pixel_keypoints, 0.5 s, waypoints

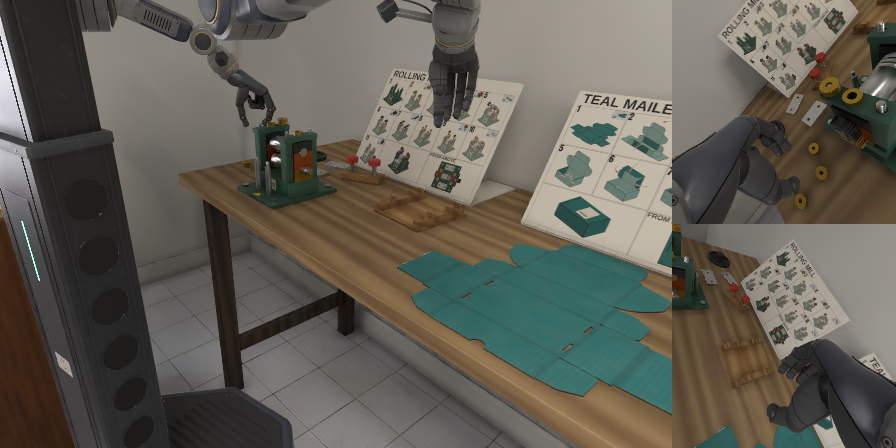R 183 -190 827, 0 91 41, 27 -39 88, 44, tips 15 17 124, 22 76 126, 4 76 126, -13 76 121, -27 78 109. L -217 -277 1271, -1 91 41, -94 13 -31, 35, tips 15 -22 125, 24 -72 125, 6 -72 125, -10 -40 66, -22 -39 59. Base. Camera 411, 0 -91 -41

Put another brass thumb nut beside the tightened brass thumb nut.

R609229500t500500500i500501500m500500500l500500500 L409295533406364522419359541t500500500m500500500r500500500l500500500 B500500500
